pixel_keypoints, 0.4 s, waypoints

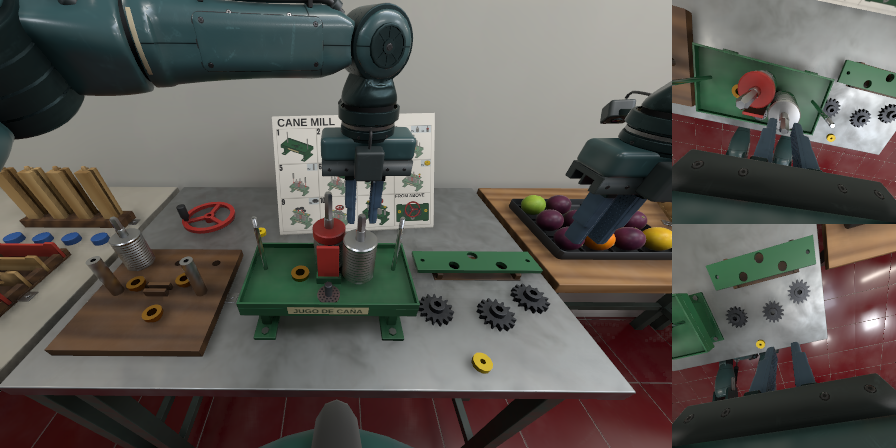R 337 12 348, 0 79 61, 100 0 -1, 21. L 38 -15 389, 1 79 61, 100 -1 0, 21. Base. Head 0 38. Camera 433, 0 -79 -61

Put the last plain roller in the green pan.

R817381499 L499305433513443446485443447 B500500500 E500500
